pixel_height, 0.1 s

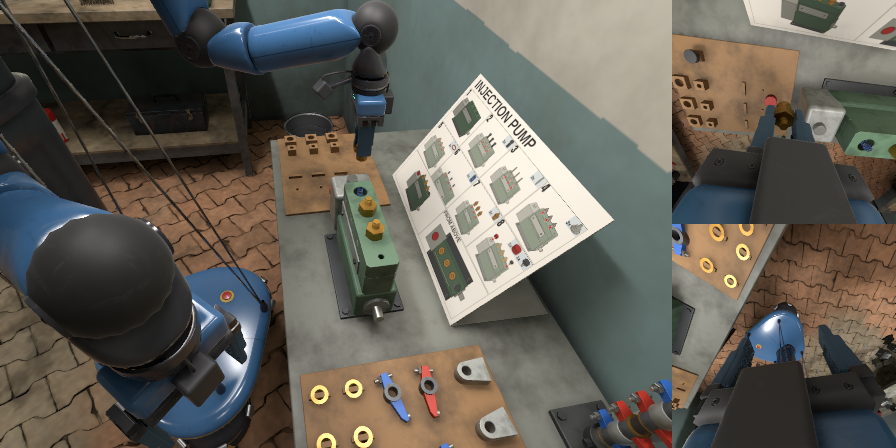R -136 409 123, 0 100 0, -56 0 -83, 94. L 68 427 609, 0 100 0, 10 0 -100, 27. Base. Camera 590, 2 74 67, 100 -3 0

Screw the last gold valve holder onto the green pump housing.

R199389182 L362145174500482500492 B500500500
